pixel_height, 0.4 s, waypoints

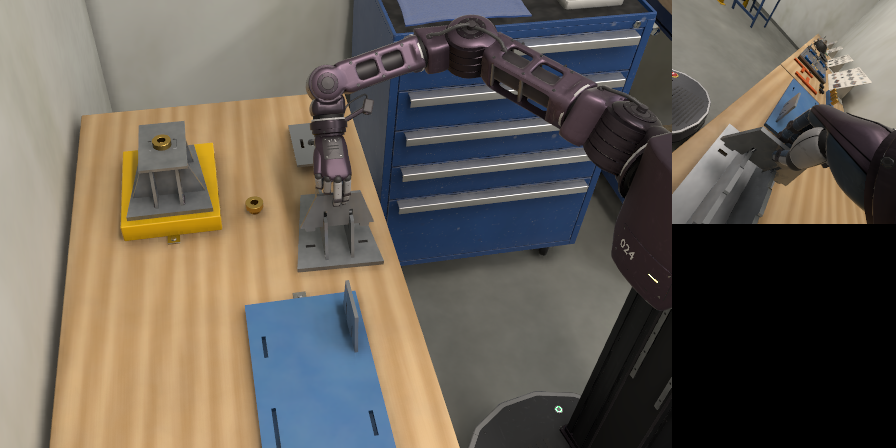R 20 909 968, -1 100 -4, 16 -4 -99, 1, tips 12 33 104, 20 46 106, 4 47 105, -9 36 47, -18 35 43. Base. Camera 1041, 1 71 70, 100 -2 0

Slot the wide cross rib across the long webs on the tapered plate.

R338203116500500500499t502520492i498489495m500491495r500499500l500500500 B500500500
